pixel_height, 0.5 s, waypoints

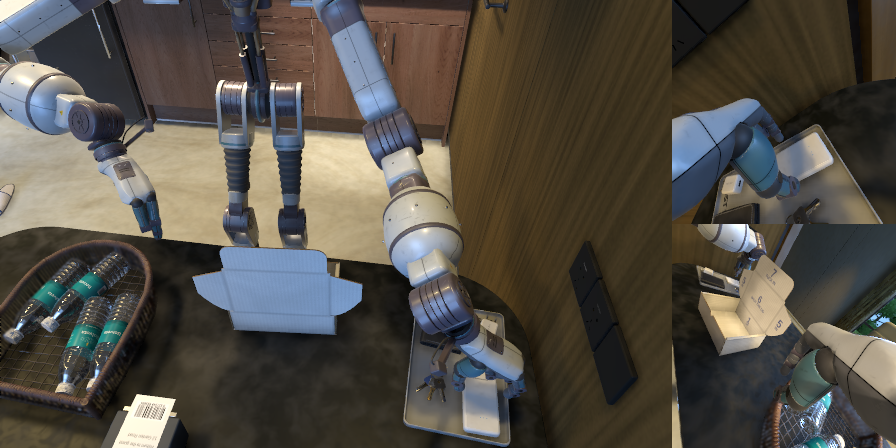R -410 733 742, 9 99 -15, 52 -17 -83, 11, tips 21 36 153, 23 80 155, 8 54 93. L 287 855 425, 1 100 1, -99 1 16, 47, tips 21 -12 153, 21 -104 154, 8 -54 93. Base. Camera 910, 0 70 72, 100 0 0

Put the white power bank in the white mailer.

R153227176500500500501t500499500i500501500m500499500 L479395034500500500501t500501500i500499500m500500500 B500500500
